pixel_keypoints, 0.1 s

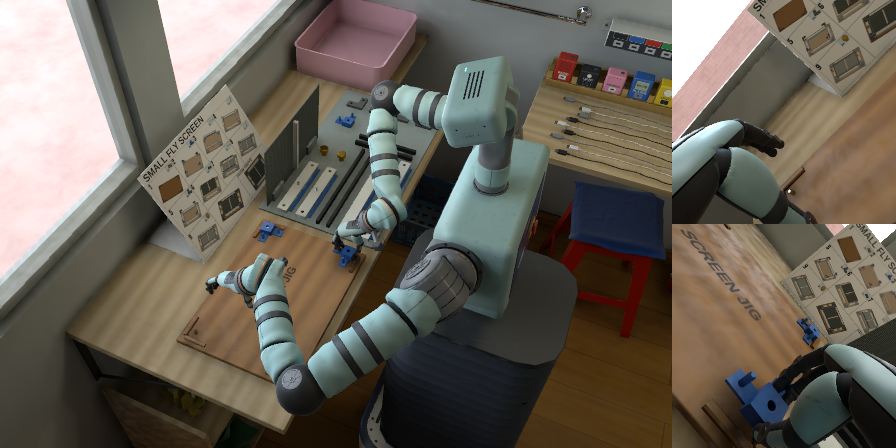R 29 66 1719, -3 66 75, -95 -26 19, 29, tips 13 12 105, 19 58 104, 3 50 107. L -246 170 1523, -9 62 78, 91 38 -20, 81, tips 13 10 103, 18 -89 104, 3 -90 105. Base. Camera 1384, 0 -66 -75

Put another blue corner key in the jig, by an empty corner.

R514490500517538501504533498t497513498i499498499m501487494 L394563500414619500377594500
